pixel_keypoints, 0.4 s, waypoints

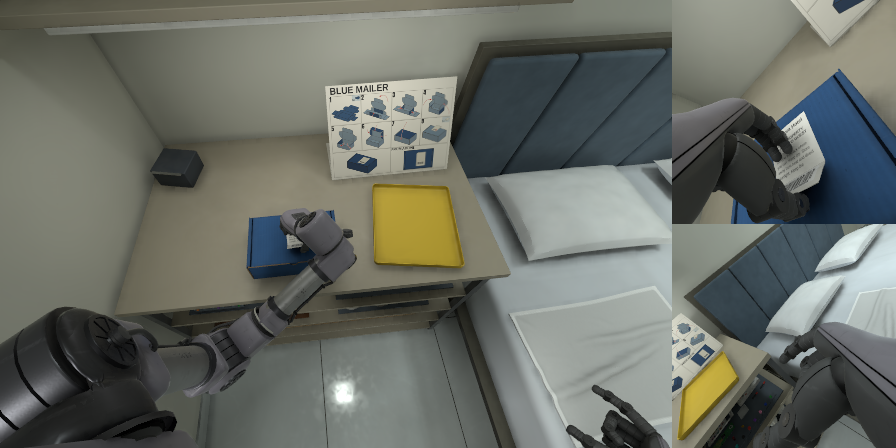R 448 335 518, -58 -37 73, 81 -38 45, 57, tips 15 -3 124, 25 95 126, 5 43 74, -11 40 66, -27 37 60. L -99 37 799, -23 56 79, 32 81 -49, 46, tips 16 -10 124, 23 -72 125, 5 -71 125, -11 -40 66, -27 -37 59. Base. Head 49 57. Camera 1589, 0 -54 -84

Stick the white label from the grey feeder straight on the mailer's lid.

R845870503740800505756760500t500499500i500499500m500500500r500500500l500500500 L457477504464530505459508502t500483499i499505499m500504499r500500500l500500499 E499500
